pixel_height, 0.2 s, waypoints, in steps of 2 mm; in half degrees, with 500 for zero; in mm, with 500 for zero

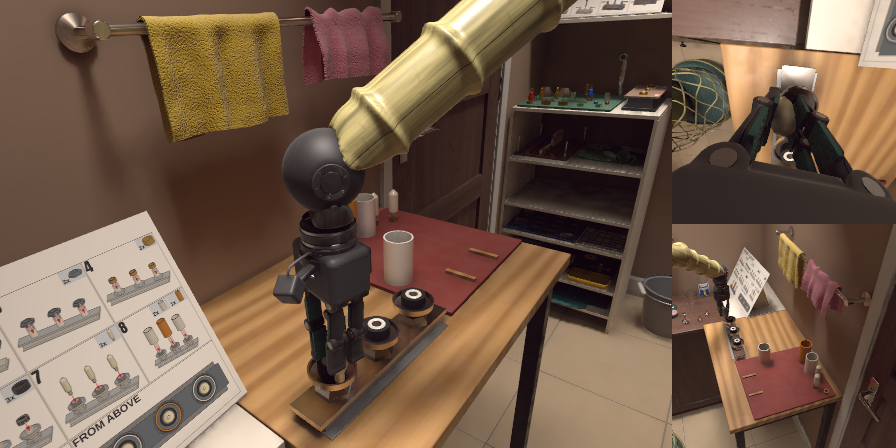R -21 365 439, 0 100 1, -60 0 80, 22. Camera 1315, -2 41 91, 100 6 0

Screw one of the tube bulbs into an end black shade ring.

R336347474500482500511
